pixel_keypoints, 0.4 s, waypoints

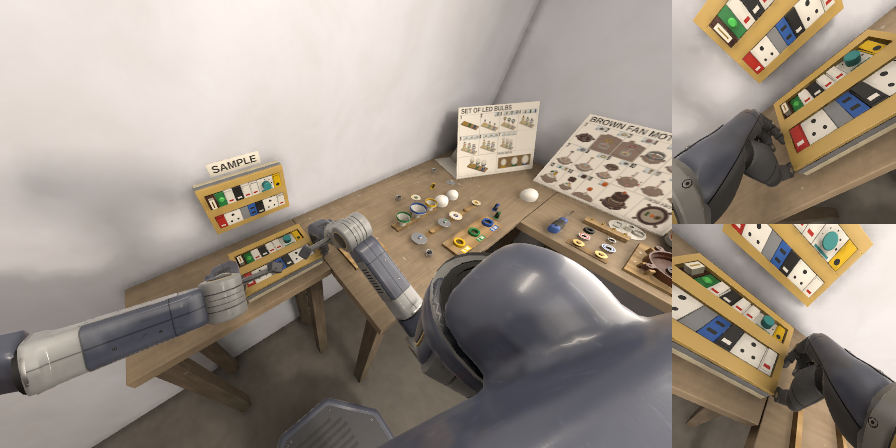R -55 74 697, -7 62 78, -55 -68 49, 19, tips 12 23 124, 14 72 125, 7 43 73, -10 41 64, -22 40 58. L -258 171 601, -8 63 78, 56 67 -48, 18, tips 13 -24 124, 14 -71 125, 7 -44 72, -10 -41 64, -21 -39 58. Base. Head -35 45. Camera 586, 0 -71 -70

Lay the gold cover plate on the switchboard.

R479498504484544496475527505t503500500i501499500m500500500r500500499l500500499 L390559508407603501402583509t503501500i501501500m500500500r500500500l500500499 B500500500
